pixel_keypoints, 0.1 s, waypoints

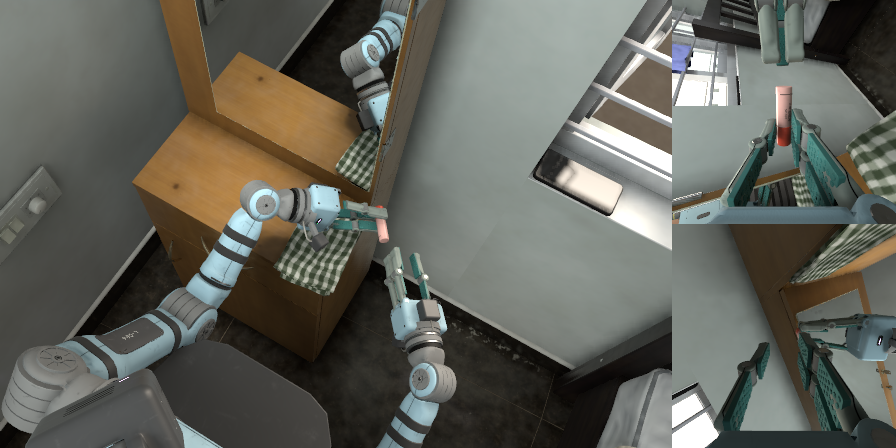R 128 72 1206, -15 -83 53, -91 -10 -41, 36. L 74 -13 1234, 89 12 43, -43 50 75, 17. Camera 1226, 5 -41 -91

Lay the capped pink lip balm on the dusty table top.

R582660491581571491555568491 L467468482517490490523483502
